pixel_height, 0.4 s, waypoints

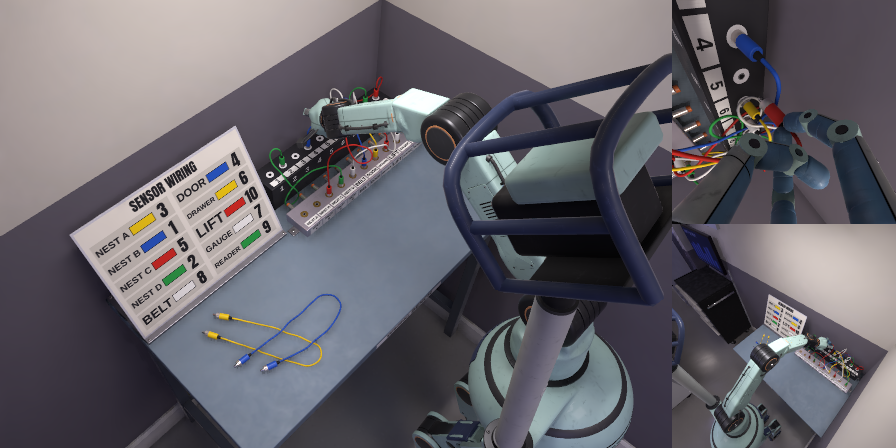R -36 1070 1142, -20 65 73, -19 -76 63, 14, tips 0 28 102, 7 4 144, -8 3 144. Base. Camera 1240, 0 80 60, 100 0 0

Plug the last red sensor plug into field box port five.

R319121151503499500499t500500500i485498492m515498492 B500500500
